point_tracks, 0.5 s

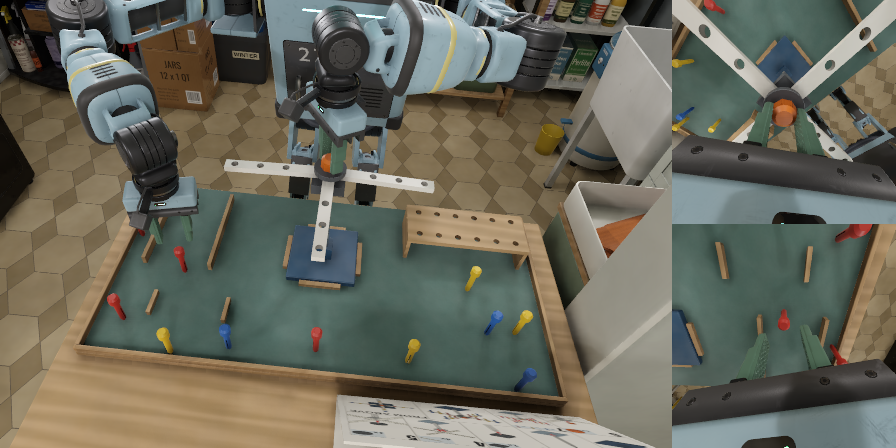R -297 20 842, -7 66 75, -98 9 -17, 42. L -8 -109 772, -6 66 75, -47 -68 56, 29. Base. Camera 1630, 7 -66 -75
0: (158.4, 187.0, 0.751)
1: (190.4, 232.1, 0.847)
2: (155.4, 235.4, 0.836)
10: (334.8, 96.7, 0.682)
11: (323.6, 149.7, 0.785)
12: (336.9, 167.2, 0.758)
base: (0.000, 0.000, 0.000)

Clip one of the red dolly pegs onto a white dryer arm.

0: (158.4, 187.1, 0.751)
1: (190.5, 232.2, 0.846)
2: (155.4, 235.5, 0.836)
10: (335.6, 96.8, 0.680)
11: (323.7, 147.8, 0.787)
12: (338.4, 169.8, 0.753)
